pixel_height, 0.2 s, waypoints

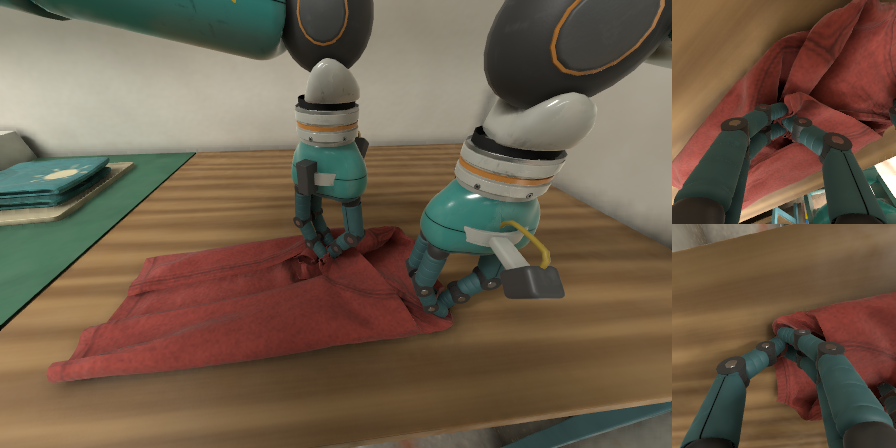R 121 226 155, 0 100 0, -100 0 2, 0, tips 0 -7 146, 12 1 147, -12 4 148. L -9 213 230, 0 100 0, 82 0 -58, 0, tips 0 7 146, 12 -4 148, -12 -4 146. Base. Head 14 37. Camera 252, 0 61 80, 100 0 0

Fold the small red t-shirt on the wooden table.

R439297027500500500500t500529482i500478487m500476486 L328246036500500500501t500472483i500525486m500519489 B500500500 E500500
